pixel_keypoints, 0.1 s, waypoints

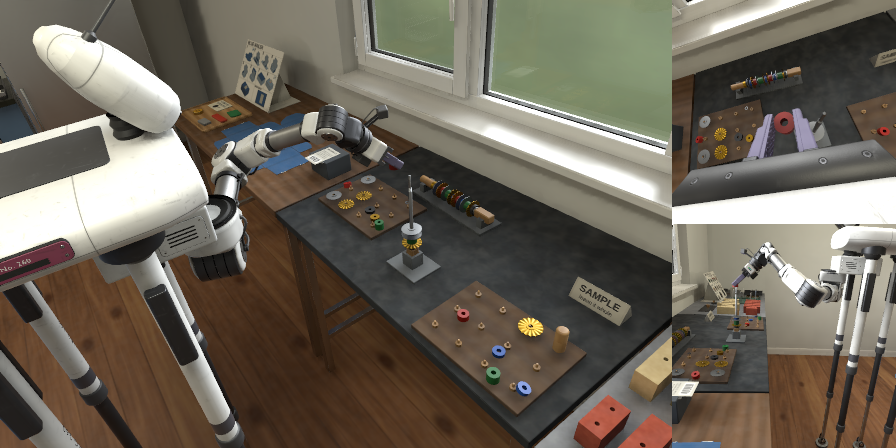R 146 -157 1192, 70 29 66, 50 46 -74, 25. Base. Camera 902, -13 -80 -58

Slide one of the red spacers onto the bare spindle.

R539382459566407459576416463 B500500500
